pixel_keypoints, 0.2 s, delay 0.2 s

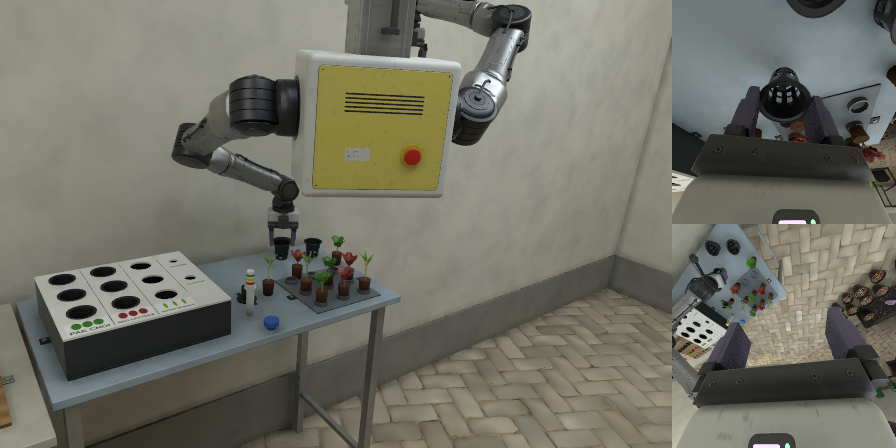R 210 -493 1618, -7 94 33, 98 0 22, 94. L -171 53 1675, -7 94 33, 99 3 14, 55. Base. Camera 706, 7 -94 -33

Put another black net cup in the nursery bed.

R571197500 L418463457427519457406519458 B500500500
